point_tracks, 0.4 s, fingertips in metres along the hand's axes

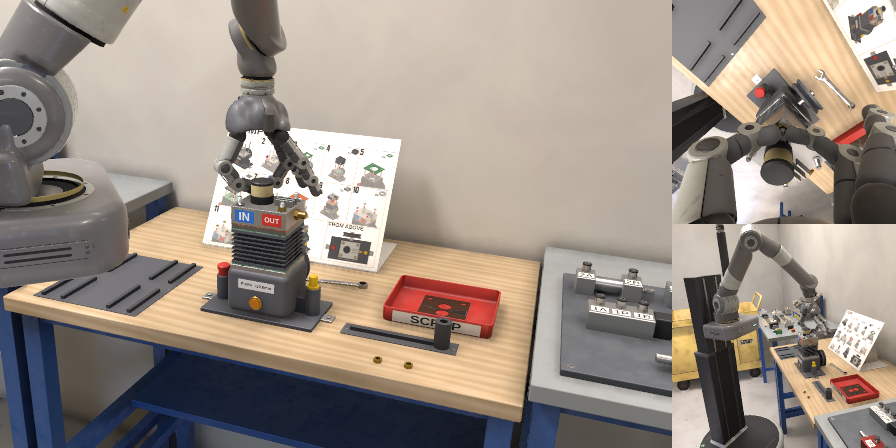R -146 -63 1250, -5 95 32, 89 -10 44, 5, tips 0 -16 158, 30 107 170, 0 12 161, -30 107 170. Base. Camera 1354, 4 -94 -33
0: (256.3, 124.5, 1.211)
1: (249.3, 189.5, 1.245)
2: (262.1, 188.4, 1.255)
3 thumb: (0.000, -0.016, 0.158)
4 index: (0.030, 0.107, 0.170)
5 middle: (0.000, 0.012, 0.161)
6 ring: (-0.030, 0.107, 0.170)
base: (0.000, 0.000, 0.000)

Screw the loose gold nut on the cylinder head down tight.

0: (256.1, 124.6, 1.211)
1: (250.4, 189.0, 1.249)
2: (261.3, 189.0, 1.252)
3 thumb: (0.000, 0.004, 0.144)
4 index: (0.030, 0.099, 0.175)
5 middle: (0.000, -0.019, 0.137)
6 ring: (-0.030, 0.098, 0.175)
